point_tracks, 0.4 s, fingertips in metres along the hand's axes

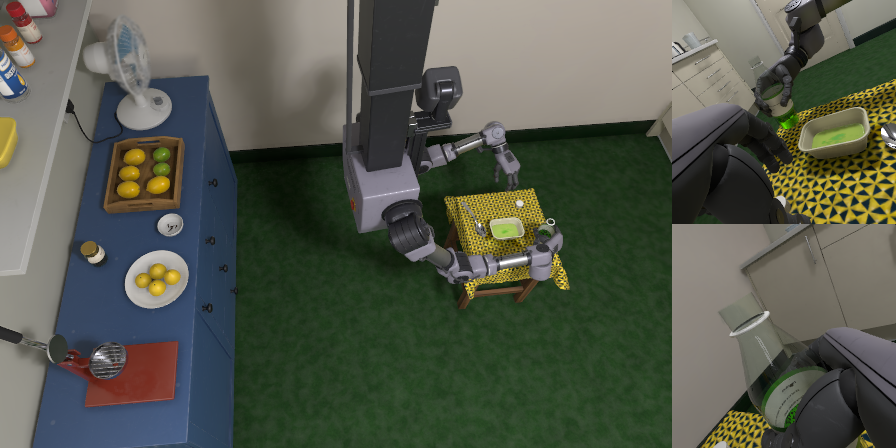R 806 15 1983, -13 -53 84, 97 -26 -1, 26, tips 14 22 123, 22 62 123, 5 64 125, -13 73 121, -35 78 110. L 680 -164 2075, 6 70 71, -54 -57 62, 50, tips 15 -14 125, 23 -79 126, 5 -79 125, -11 -40 66, -27 -38 59. Base. Camera 2291, -1 -50 -87
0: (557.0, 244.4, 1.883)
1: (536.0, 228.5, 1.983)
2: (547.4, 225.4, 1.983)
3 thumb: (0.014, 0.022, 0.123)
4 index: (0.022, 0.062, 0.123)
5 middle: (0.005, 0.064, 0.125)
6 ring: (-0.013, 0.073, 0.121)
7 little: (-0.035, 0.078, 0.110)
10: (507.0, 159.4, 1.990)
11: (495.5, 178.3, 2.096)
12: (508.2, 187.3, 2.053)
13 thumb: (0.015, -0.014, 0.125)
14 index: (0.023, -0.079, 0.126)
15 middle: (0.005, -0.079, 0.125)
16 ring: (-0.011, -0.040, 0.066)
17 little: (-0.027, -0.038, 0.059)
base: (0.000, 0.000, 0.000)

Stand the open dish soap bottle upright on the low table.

0: (555.3, 249.6, 1.904)
1: (536.5, 231.8, 2.001)
2: (544.1, 230.3, 2.002)
3 thumb: (0.018, 0.047, 0.116)
4 index: (0.021, 0.052, 0.120)
5 middle: (0.005, 0.056, 0.121)
6 ring: (-0.013, 0.071, 0.121)
7 little: (-0.034, 0.078, 0.110)
10: (507.0, 159.4, 1.990)
11: (495.5, 178.3, 2.096)
12: (508.3, 187.3, 2.053)
13 thumb: (0.015, -0.015, 0.125)
15 middle: (0.005, -0.080, 0.125)
16 ring: (-0.011, -0.040, 0.065)
base: (0.000, 0.000, 0.001)
